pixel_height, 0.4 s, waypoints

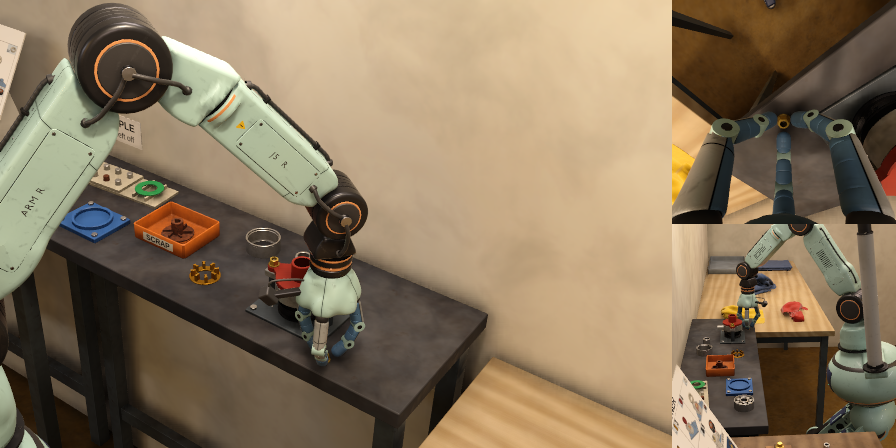R 28 835 985, 0 100 -1, 21 1 98, 19, tips 0 -18 146, 15 9 146, -16 9 146. Base. Camera 855, 3 53 85, 100 -5 0

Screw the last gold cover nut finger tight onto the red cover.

R324351015500500500492t500504500i496498500m504498500 B500500500
